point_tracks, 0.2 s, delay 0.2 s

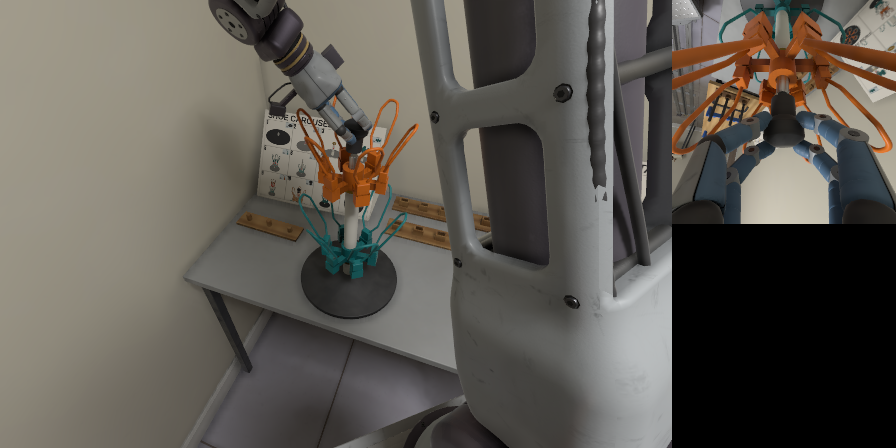R 34 -181 588, 60 45 66, -26 -67 70, 25, tips 19 -20 145, 18 21 145, -18 18 146, -18 -19 146. Base. Head -19 44. Camera 698, 0 -72 -69
0: (311.3, 75.7, 0.509)
1: (357.5, 130.5, 0.572)
2: (350.0, 119.5, 0.603)
3: (0.019, -0.020, 0.145)
4: (0.018, 0.021, 0.145)
5: (-0.018, 0.018, 0.146)
6: (-0.018, -0.019, 0.146)
base: (0.000, 0.000, 0.000)
head: (-0.330, 0.768)

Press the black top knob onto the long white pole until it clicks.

0: (307.7, 80.8, 0.513)
1: (355.2, 130.6, 0.579)
2: (350.3, 123.4, 0.600)
3: (0.017, 0.007, 0.133)
4: (0.021, -0.018, 0.124)
5: (-0.015, -0.019, 0.124)
6: (-0.015, 0.018, 0.124)
